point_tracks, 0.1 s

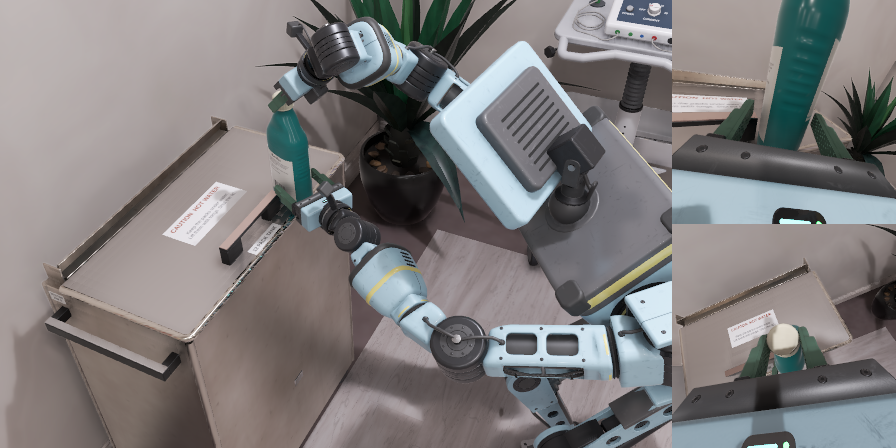R -104 -245 1460, -50 29 82, 62 -54 57, 40. L -81 -87 1567, -59 -54 60, 81 -42 42, 80. Camera 1858, -5 -76 -65
0: (310.7, 71.3, 1.362)
1: (272.0, 105.9, 1.443)
2: (292.2, 92.5, 1.477)
10: (329.9, 212.0, 1.495)
11: (315.9, 172.7, 1.588)
12: (276.7, 191.4, 1.546)

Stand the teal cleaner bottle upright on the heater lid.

0: (311.7, 73.3, 1.364)
1: (274.4, 106.4, 1.448)
2: (291.3, 95.2, 1.476)
10: (330.1, 212.0, 1.495)
11: (314.1, 173.7, 1.586)
12: (278.9, 190.5, 1.548)
